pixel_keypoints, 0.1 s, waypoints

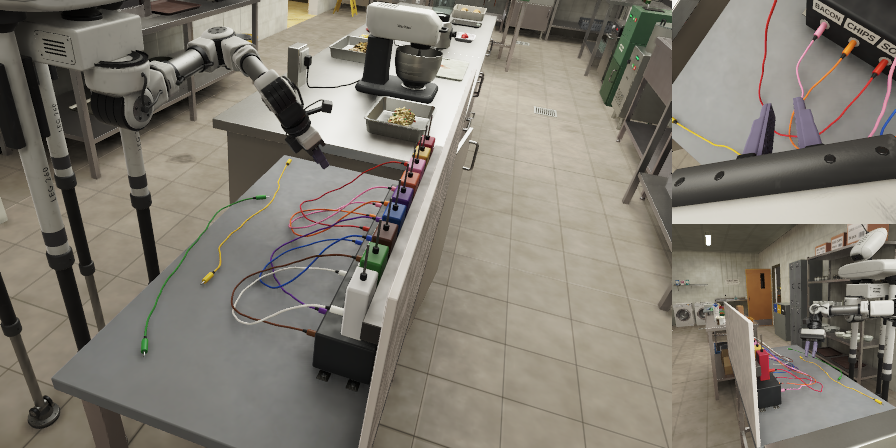R -39 -164 1270, 41 57 71, 49 52 -70, 23. Base. Camera 717, 9 -83 -55

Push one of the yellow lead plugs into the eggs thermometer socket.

R453357556464394559475403566 B500500500
